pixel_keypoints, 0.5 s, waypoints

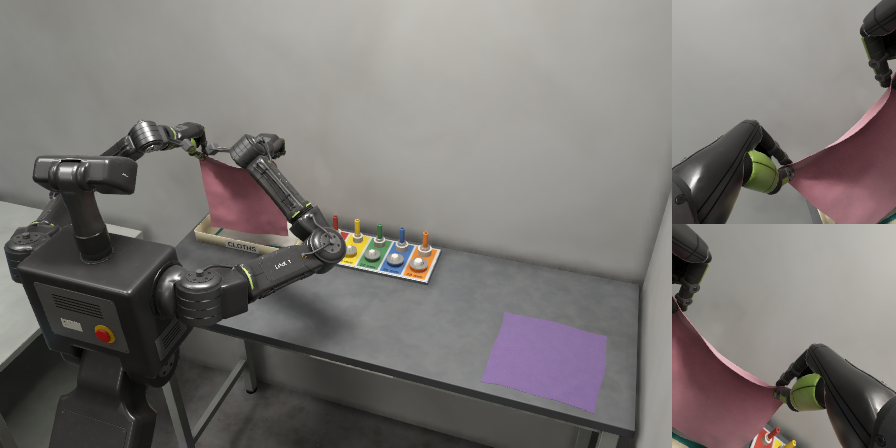R -180 -162 1768, 13 51 85, 18 -86 49, 0, tips 16 41 125, 17 53 126, 7 45 63, -10 43 56, -22 42 51. L -367 -197 1833, 24 52 82, -41 82 -40, 0, tips 14 -36 124, 17 -47 124, 7 -45 63, -10 -43 56, -22 -42 51. Base. Camera 1172, -5 -82 -57

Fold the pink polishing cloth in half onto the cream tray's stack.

R422368499t501517494i502482493m500500500r499500500l500500500 L350352499367398499370389499t502485495i503513493m500500500r500500500l500500500 B500500500
